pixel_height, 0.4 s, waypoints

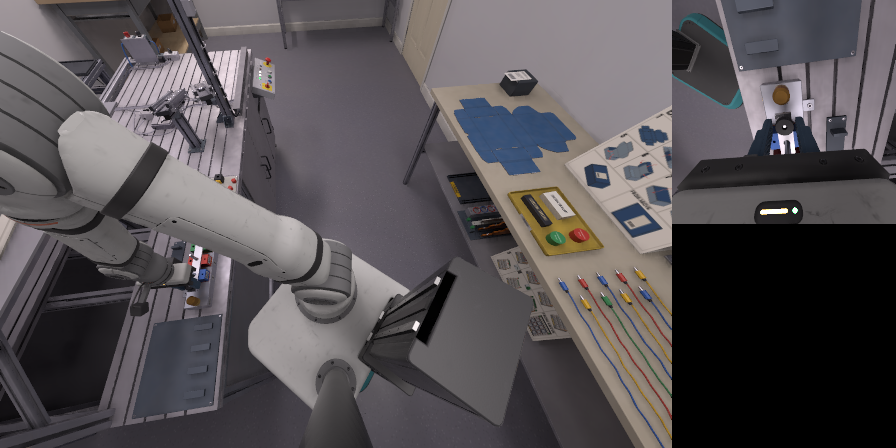R -429 659 160, 0 100 0, -99 0 -10, 32. Base. Camera 734, 0 87 49, 100 0 0

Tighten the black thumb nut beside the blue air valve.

R188284075500396500500 B500500500
